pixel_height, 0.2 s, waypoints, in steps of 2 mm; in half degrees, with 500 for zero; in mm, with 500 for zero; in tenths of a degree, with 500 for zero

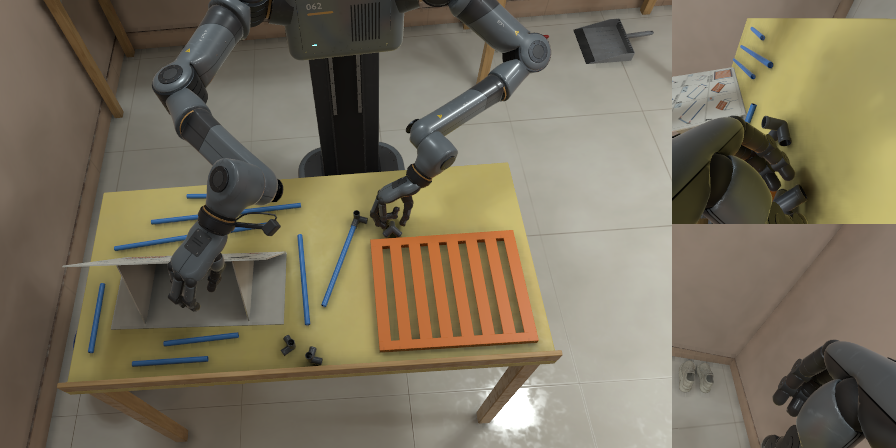R -299 920 401, -18 96 -20, -59 -27 -76, 29, tips 17 24 123, 26 70 125, 6 69 124, -13 40 67. L 67 1244 729, -1 88 -47, 100 -1 -2, 32, tips 17 -23 123, 26 -71 124, 6 -71 124, -13 -40 66. Base. Camera 2051, -5 86 50, 100 6 0

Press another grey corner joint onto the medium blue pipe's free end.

R201293565t500500500i500500500m500500500r500500500 L392222401500500500501t500500500i500499500m500500500r500500500 B500500500
